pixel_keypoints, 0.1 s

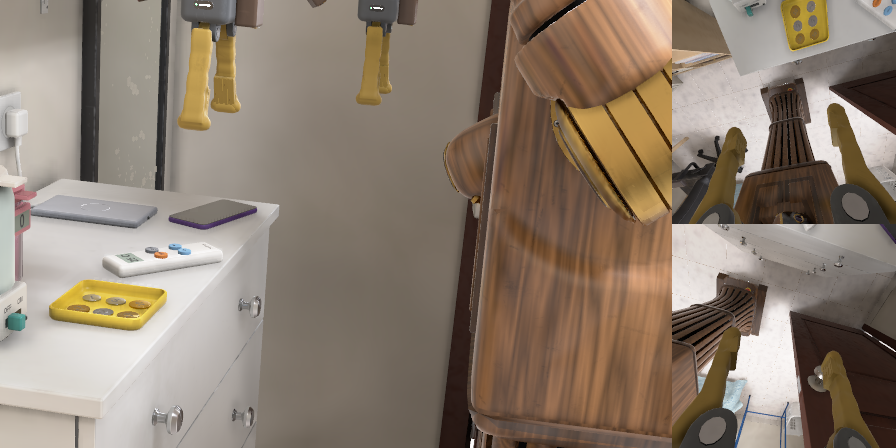R 50 -172 1333, -6 96 26, 16 -25 96, 100. L -126 -116 1045, -8 96 26, 16 -25 96, 100. Camera 448, 8 -96 -27

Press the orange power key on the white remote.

R544158499533305514541294486 L381149499
